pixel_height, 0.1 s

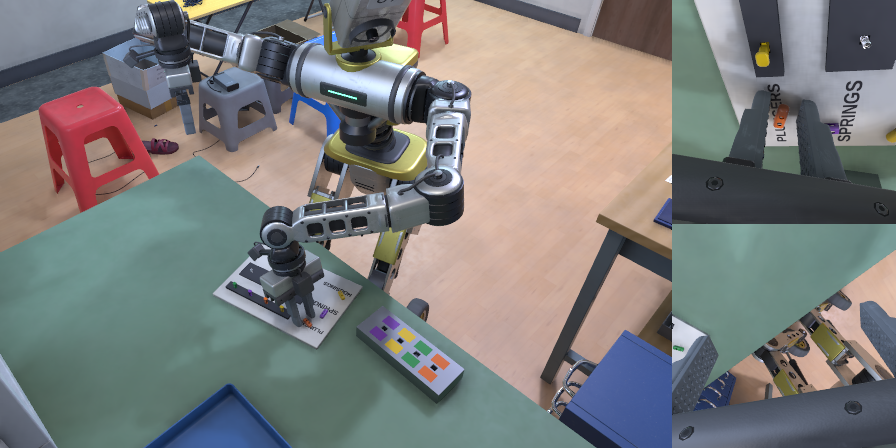R -329 622 1024, 0 100 0, -31 0 95, 110. L -70 857 657, 17 97 -19, 76 0 66, 22. Base. Camera 879, 0 68 73, 100 1 0

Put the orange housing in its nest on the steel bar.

L302315022501500501485 B500500500
